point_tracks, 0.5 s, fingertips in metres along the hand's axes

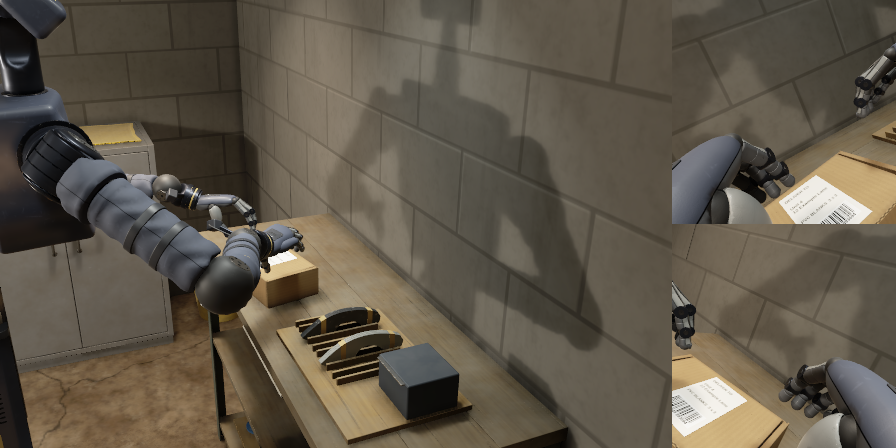R -139 75 1607, 3 56 83, 55 -70 45, 67, tips 15 6 125, 21 88 125, 4 89 125, -13 88 122, -29 88 110. L -244 21 1746, 52 85 11, -85 52 0, 40, tips 15 -21 126, 23 -76 128, 3 -75 127, -13 -77 123, -30 -79 112. Base. Camera 809, 0 -93 -37
0: (270.7, 226.3, 1.508)
1: (265.5, 267.9, 1.588)
2: (287.1, 241.4, 1.627)
3 thumb: (0.015, 0.006, 0.125)
4 index: (0.021, 0.088, 0.125)
5 middle: (0.004, 0.089, 0.125)
6 ring: (-0.013, 0.088, 0.122)
7 little: (-0.029, 0.088, 0.110)
10: (215.5, 191.4, 1.732)
11: (230.6, 237.1, 1.746)
12: (250.5, 225.0, 1.746)
13 thumb: (0.015, -0.021, 0.126)
14 index: (0.023, -0.076, 0.128)
15 middle: (0.003, -0.075, 0.127)
16 ring: (-0.013, -0.077, 0.123)
17 little: (-0.030, -0.079, 0.112)
base: (0.000, 0.000, 0.000)

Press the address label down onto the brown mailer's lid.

0: (277.2, 218.9, 1.442)
1: (270.9, 263.1, 1.521)
2: (293.8, 234.9, 1.562)
3 thumb: (0.015, 0.005, 0.125)
4 index: (0.022, 0.089, 0.125)
6 ring: (-0.012, 0.090, 0.122)
7 little: (-0.027, 0.092, 0.109)
10: (200.1, 170.5, 1.778)
11: (210.0, 218.2, 1.791)
12: (239.1, 200.4, 1.791)
13 thumb: (0.015, -0.004, 0.124)
14 index: (0.021, -0.089, 0.126)
15 middle: (0.004, -0.089, 0.126)
16 ring: (-0.012, -0.090, 0.122)
17 little: (-0.028, -0.091, 0.109)
